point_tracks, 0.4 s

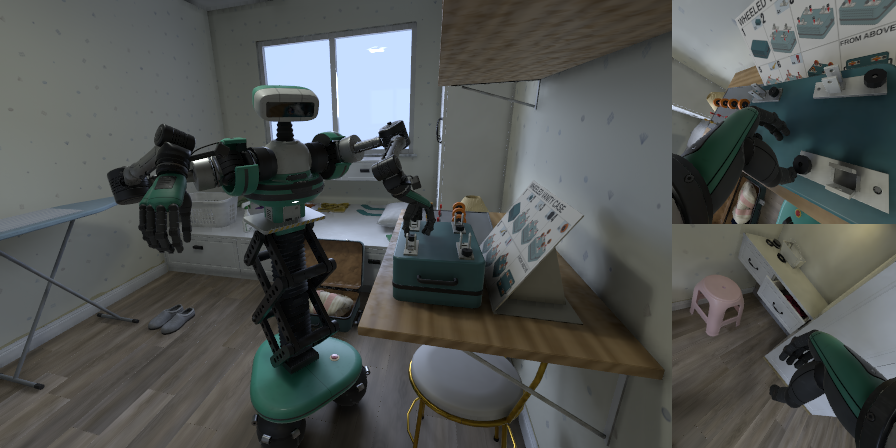R -314 35 656, 5 95 30, 7 30 -95, 42, tips 15 18 125, 21 75 125, 4 76 125, -12 76 122, -28 78 109. L 244 23 953, 3 95 30, -91 16 -39, 49, tips 9 -11 124, 24 -75 126, 7 -75 126, -10 -40 66, -22 -39 60. Base. Camera 1336, -4 -95 -30
0: (168.3, 181.9, 0.620)
1: (186.2, 235.2, 0.685)
2: (174.6, 245.8, 0.626)
3: (0.015, 0.018, 0.125)
4: (0.021, 0.075, 0.125)
5: (0.004, 0.076, 0.125)
6: (-0.012, 0.076, 0.122)
7: (-0.028, 0.078, 0.109)
10: (419.3, 191.0, 0.916)
11: (407.8, 232.8, 0.939)
12: (426.6, 228.9, 0.966)
13: (0.009, -0.011, 0.124)
14: (0.024, -0.075, 0.126)
15: (0.007, -0.075, 0.126)
16: (-0.010, -0.040, 0.066)
17: (-0.022, -0.039, 0.060)
base: (0.000, 0.000, 0.000)

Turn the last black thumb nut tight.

0: (168.6, 182.3, 0.619)
1: (186.4, 235.6, 0.685)
2: (174.8, 246.3, 0.625)
3: (0.015, 0.019, 0.124)
10: (427.5, 192.5, 0.899)
11: (416.8, 234.7, 0.924)
12: (433.4, 231.2, 0.948)
13: (0.014, -0.020, 0.125)
17: (-0.021, -0.039, 0.060)
